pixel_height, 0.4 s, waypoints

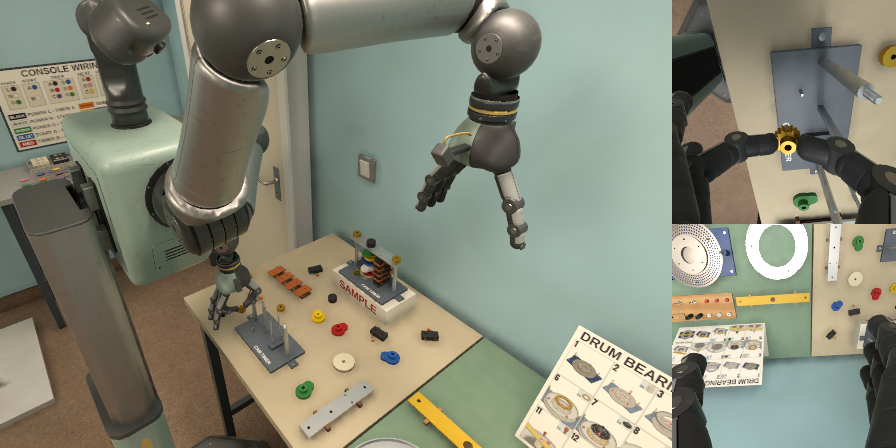R 199 314 530, 0 100 0, -64 0 77, 126, tips 0 -75 145, 23 74 147, 0 74 147, -23 74 147. L -265 822 873, 7 100 0, 86 -6 50, 13, tips 0 19 129, 23 -79 145, 0 -12 131, -23 -78 145. Base. Camera 939, 0 53 85, 100 0 0

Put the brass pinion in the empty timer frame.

R470215625500500500500 L246306115501449499487t500494497i500500500m500507496r500500500 B500500500
